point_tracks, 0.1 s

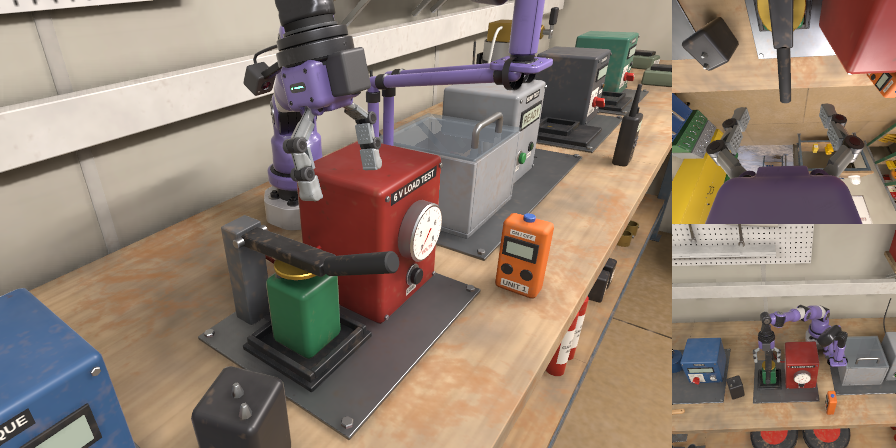R 9 -39 466, 22 92 31, 63 -38 68, 82. Camera 1287, -4 -88 -48
0: (315.6, 55.8, 0.428)
1: (308.9, 200.9, 0.431)
2: (374.0, 167.3, 0.500)

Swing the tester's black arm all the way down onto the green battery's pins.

done
